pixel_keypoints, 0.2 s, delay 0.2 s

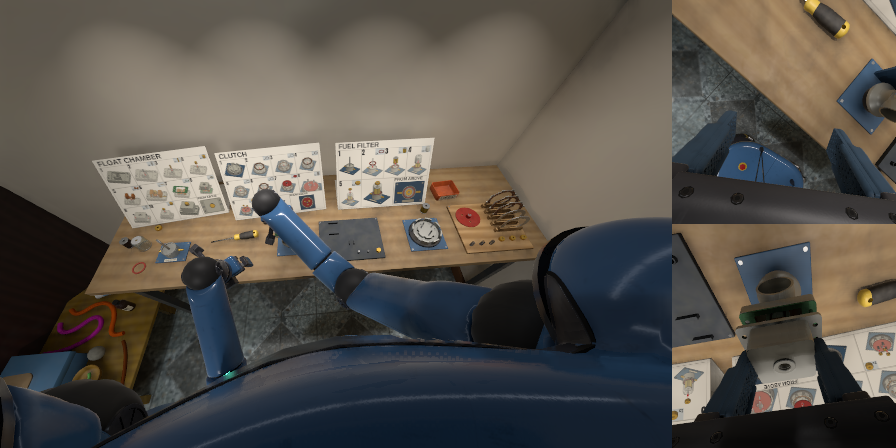R -191 -9 819, -2 21 98, -100 7 -4, 58. L -325 156 720, -11 20 97, 80 -56 21, 94. Base. Camera 864, 0 -54 -84

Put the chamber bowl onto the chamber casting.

R439483504457495503439497504 L384571500 B500500500
